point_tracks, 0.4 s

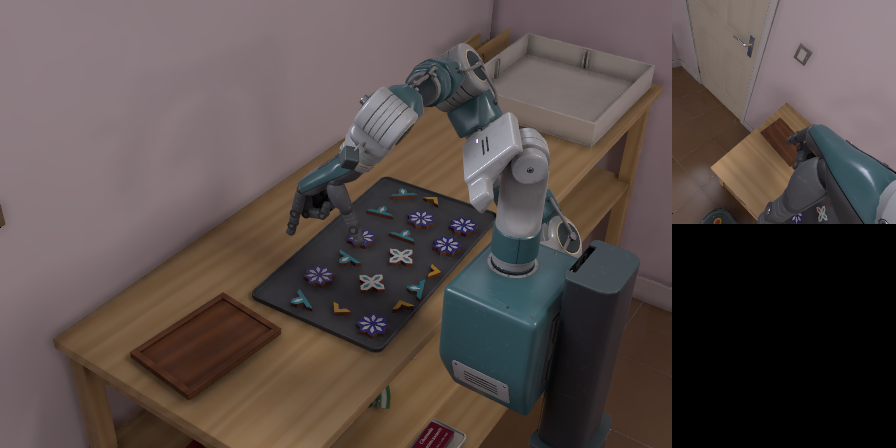R -19 14 1420, 5 90 43, -92 -12 37, 72, tips 15 -12 123, 16 105 124, 6 44 74, -10 40 67, -22 39 60. Base. Camera 2091, 0 -82 -58
0: (319.0, 161.6, 1.369)
1: (350.1, 235.8, 1.403)
2: (297.1, 228.5, 1.437)
3: (0.015, -0.012, 0.123)
4: (0.016, 0.105, 0.124)
5: (0.006, 0.044, 0.074)
6: (-0.010, 0.040, 0.067)
7: (-0.022, 0.039, 0.060)
base: (0.000, 0.000, 0.000)

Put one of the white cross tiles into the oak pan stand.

0: (302.1, 143.6, 1.482)
1: (331.8, 213.4, 1.510)
2: (279.3, 211.9, 1.528)
4: (0.016, 0.106, 0.124)
6: (-0.010, 0.041, 0.066)
7: (-0.021, 0.039, 0.059)
